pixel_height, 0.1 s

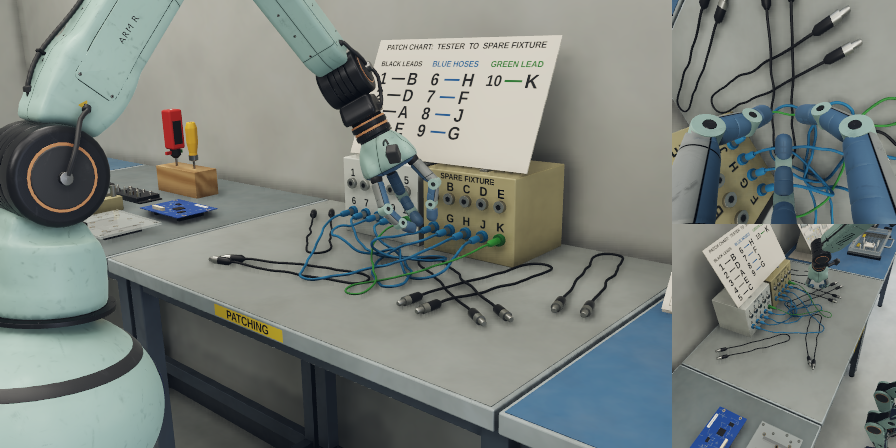R 122 299 1126, 44 89 -15, -81 46 36, 27, tips 0 -21 146, 19 10 146, -19 10 147. Base. Camera 415, -1 26 97, 100 4 0

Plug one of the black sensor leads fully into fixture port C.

R438223112483535493501t500500500i500500500m500500500 B500500500
